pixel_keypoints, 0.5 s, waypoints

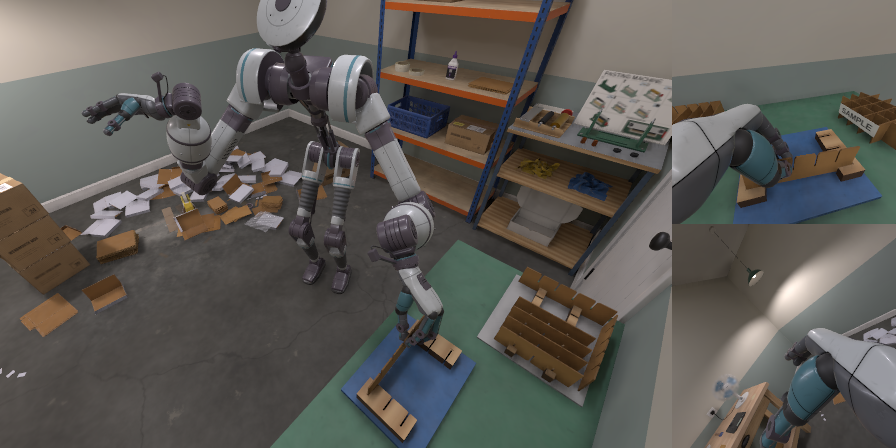R -693 -298 881, -64 67 -38, -76 -47 45, 119, tips 21 -14 152, 30 130 154, 6 130 155. L 176 274 730, -23 93 30, -76 -36 53, 0, tips 22 -48 153, 30 -66 155, 5 -67 154. Base. Camera 793, -3 -74 -67

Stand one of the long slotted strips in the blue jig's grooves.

R301316500 L586606503567666502574673502t502484494i499511496m500504498 B500500500
